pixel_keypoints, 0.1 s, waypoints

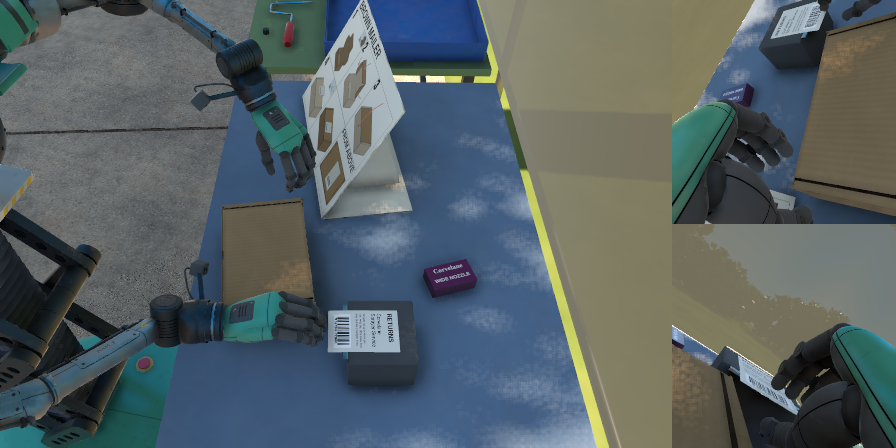R -41 164 905, 77 41 49, 64 -50 -58, 24, tips 15 27 125, 21 67 125, 4 67 125, -12 67 122, -28 69 109. L -102 -88 1047, 0 68 73, -70 -52 49, 44, tips 15 -17 125, 21 -76 126, 4 -76 125, -12 -77 122, -28 -79 109. Base. Camera 876, 0 -65 -76

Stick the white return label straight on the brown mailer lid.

R413615501467661503485643500t500500500i501500501m500500500r500500500l500500500 L438348502435413502454437503t500500500i500501500m500500500r500500500l500500500 B500500500
